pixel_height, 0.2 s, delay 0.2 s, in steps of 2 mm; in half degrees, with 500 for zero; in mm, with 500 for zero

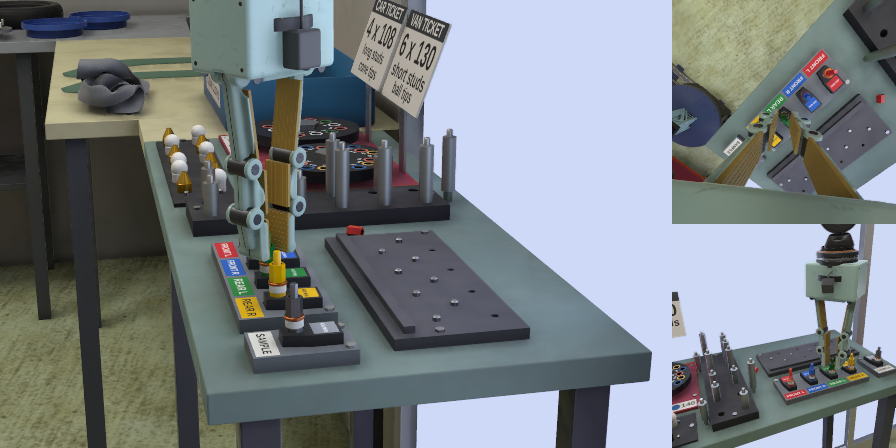R -69 337 1070, 0 100 0, 66 0 75, 24. Camera 1208, 0 29 96, 100 0 0

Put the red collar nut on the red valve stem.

R267204449
